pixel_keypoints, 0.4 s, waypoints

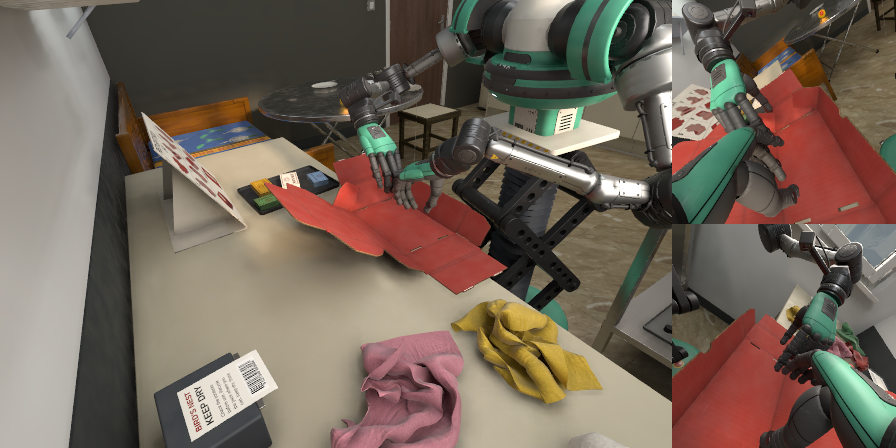R 123 -110 859, 9 86 51, 43 43 -80, 81, tips 15 -1 124, 21 94 126, 4 95 125, -12 95 122, -28 96 107. L 192 -48 789, 4 77 63, 59 49 -64, 37, tips 15 -26 124, 21 -104 125, 4 -52 125, -12 -59 122, -28 -69 110. Base. Camera 1298, -8 -84 -54

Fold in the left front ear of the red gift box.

R547361500537422503560444496t500500500i500500500m500500500r500500500l500500500 L589397500591475503574460497t500493500i500501500m500502500r500508500l500509500 B500500500
